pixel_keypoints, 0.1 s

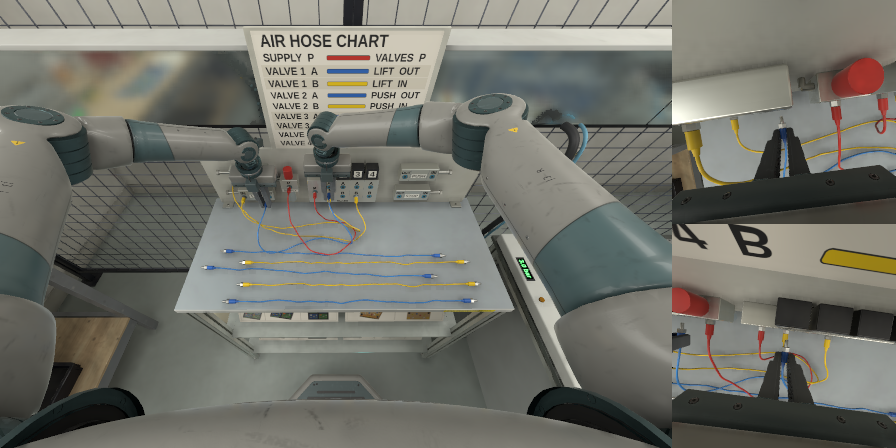R -23 -94 826, 1 50 87, 100 0 -1, 11. L -241 -71 862, 0 50 87, 100 0 0, 11. Base. Head 0 53. Camera 736, 0 -60 -80

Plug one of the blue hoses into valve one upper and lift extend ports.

R491420510489457509495456509 L421439513433471512427471512 B500500500
